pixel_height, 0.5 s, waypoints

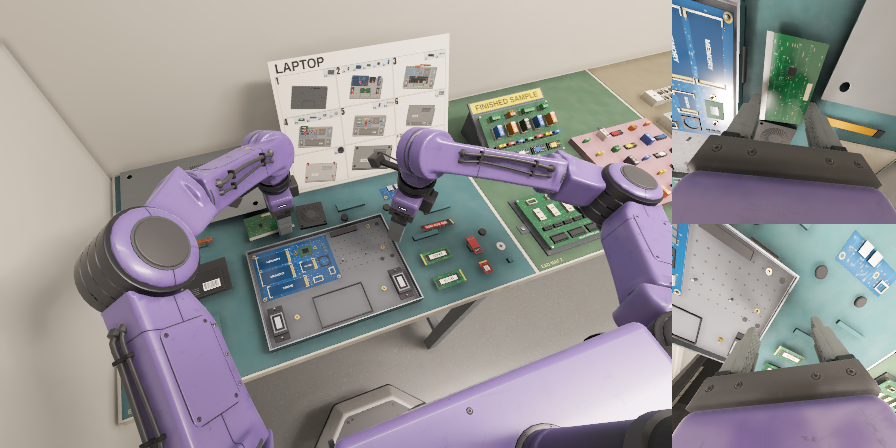R 157 640 419, 0 100 0, 47 0 88, 72. L -111 684 456, 0 100 0, -38 0 92, 61. Base. Camera 712, 2 84 54, 100 -2 0

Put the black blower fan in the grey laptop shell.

R401220072500501500500 L300231062500502500495 B500500500
